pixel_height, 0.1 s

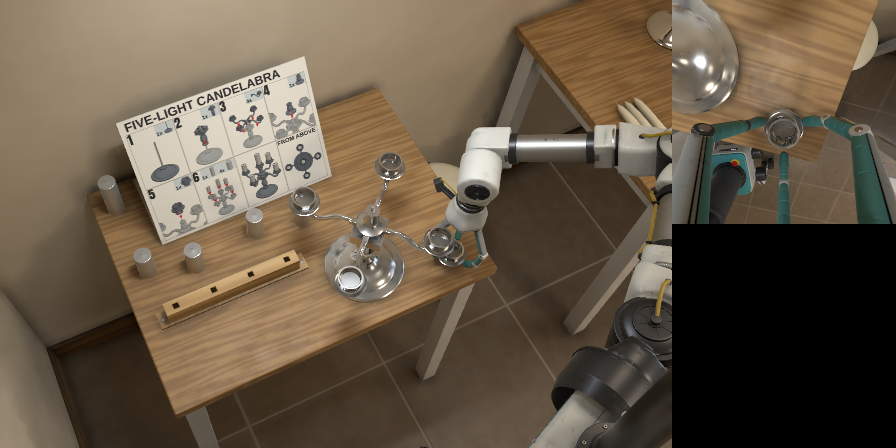R 317 1510 812, 0 100 0, 98 0 20, 63, tips 0 -38 199, 33 19 199, -33 19 199. Base. Camera 1552, 3 86 50, 100 -4 0

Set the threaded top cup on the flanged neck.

R453250042500500500478t500512500i490494500m510494500 B500500500
